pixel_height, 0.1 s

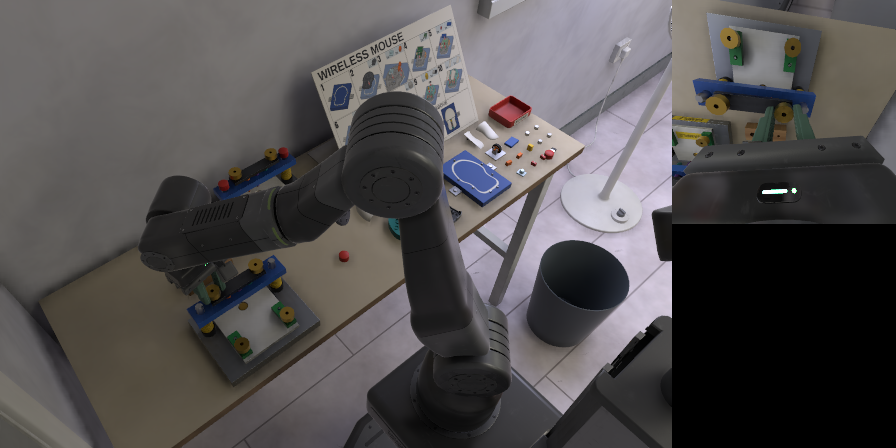R -241 813 517, 0 100 0, -63 0 -78, 26. Base. Camera 945, -2 77 63, 100 2 0

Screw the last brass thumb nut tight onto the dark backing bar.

R211289131500523500474 B500500500
